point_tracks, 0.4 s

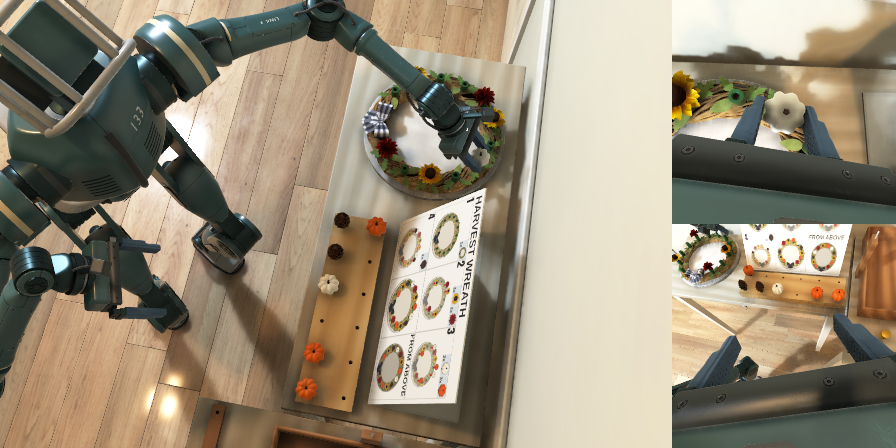R -319 99 1265, 77 12 63, 18 91 -39, 110. L 326 -150 1634, 57 51 65, -40 86 -33, 44. Base. Camera 2336, -2 -36 -93
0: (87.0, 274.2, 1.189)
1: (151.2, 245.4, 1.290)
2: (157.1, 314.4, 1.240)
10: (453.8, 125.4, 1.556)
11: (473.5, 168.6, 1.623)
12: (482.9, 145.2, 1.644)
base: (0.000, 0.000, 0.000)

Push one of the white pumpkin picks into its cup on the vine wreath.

0: (87.2, 274.2, 1.189)
1: (151.4, 245.4, 1.290)
2: (157.3, 314.5, 1.240)
10: (453.8, 125.6, 1.558)
11: (472.3, 171.2, 1.623)
12: (483.8, 143.5, 1.648)
